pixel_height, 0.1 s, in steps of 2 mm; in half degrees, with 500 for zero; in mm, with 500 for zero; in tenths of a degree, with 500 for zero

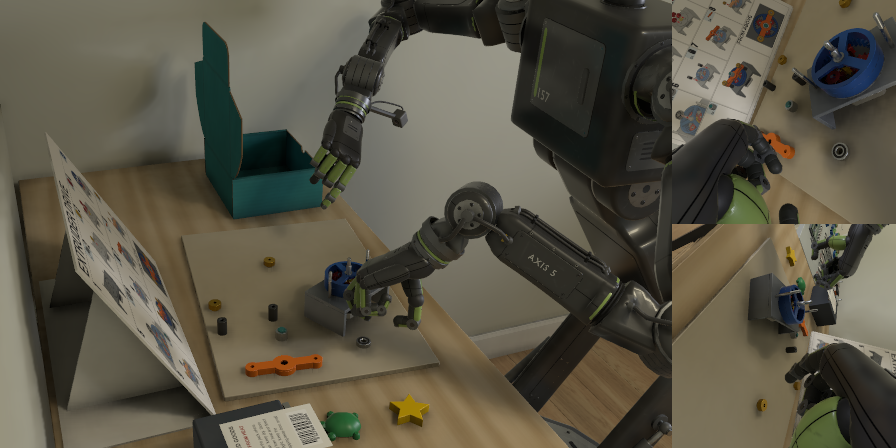R 2 610 1254, -53 84 -12, 21 0 -98, 57, tips 15 -2 124, 15 96 126, 6 43 74, -10 40 66, -21 39 59. L 94 647 899, -4 98 -17, 96 -1 -29, 18, tips 17 -24 106, 17 -69 107, 6 -44 73, -10 -40 65, -21 -39 59. Base. Camera 1529, 2 48 88, 100 -5 0

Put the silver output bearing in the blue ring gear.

R320188460500500500499t500500500m500500500r500500500l501500500 L375325435505483499500t500500501i499500500m500500501r500500501l500500501 B500500500
